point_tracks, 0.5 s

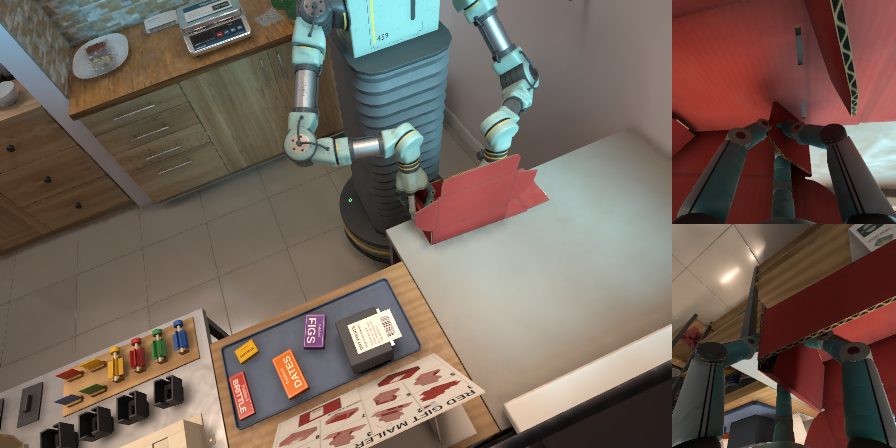R 245 -46 1186, 25 75 61, 70 30 -65, 45, tips 0 -30 146, 29 16 147, -25 14 147. L 457 -62 1155, 13 80 59, 81 -43 40, 0, tips 0 5 143, 4 -7 146, -5 -6 145. Base. Camera 1802, -16 -55 -82
0: (409.9, 175.6, 1.112)
1: (406.3, 205.1, 1.207)
2: (424.0, 210.9, 1.165)
3: (0.000, -0.030, 0.146)
4: (0.029, 0.016, 0.147)
5: (-0.025, 0.014, 0.147)
10: (492.8, 166.8, 1.084)
11: (490.7, 200.9, 1.159)
12: (486.3, 203.7, 1.151)
13: (0.000, 0.005, 0.143)
14: (0.004, -0.007, 0.146)
15: (-0.005, -0.006, 0.145)
base: (0.000, 0.000, 0.000)

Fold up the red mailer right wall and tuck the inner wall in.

0: (410.6, 174.9, 1.108)
1: (405.3, 203.9, 1.207)
2: (426.5, 210.9, 1.157)
3: (0.000, -0.036, 0.147)
4: (0.031, 0.018, 0.146)
5: (-0.031, 0.018, 0.146)
10: (492.1, 170.6, 1.097)
11: (493.1, 201.5, 1.180)
12: (482.1, 208.7, 1.160)
13: (0.000, -0.015, 0.130)
14: (-0.024, 0.014, 0.118)
15: (0.025, 0.014, 0.118)
